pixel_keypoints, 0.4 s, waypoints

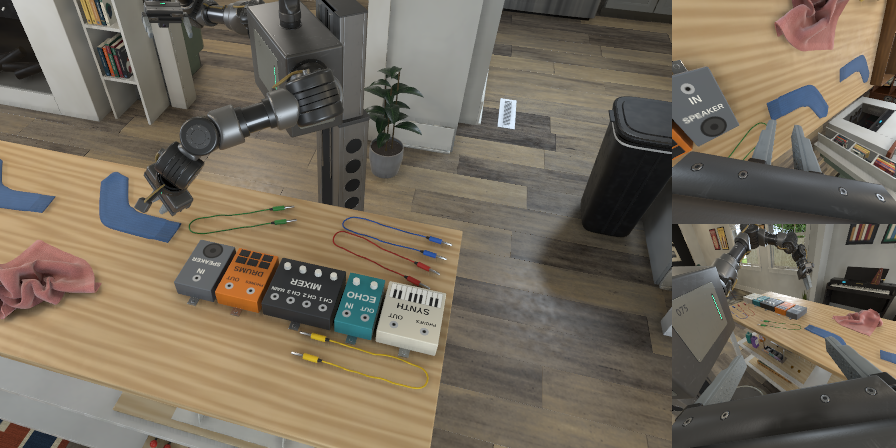R -516 -595 1617, 37 84 -40, -88 17 -45, 110. L -409 -48 1206, -46 33 82, -57 -82 1, 23. Base. Camera 1058, 0 -70 -71

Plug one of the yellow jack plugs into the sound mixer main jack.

R326176500356215500313215500 L402497485381513486386538479 B500500500
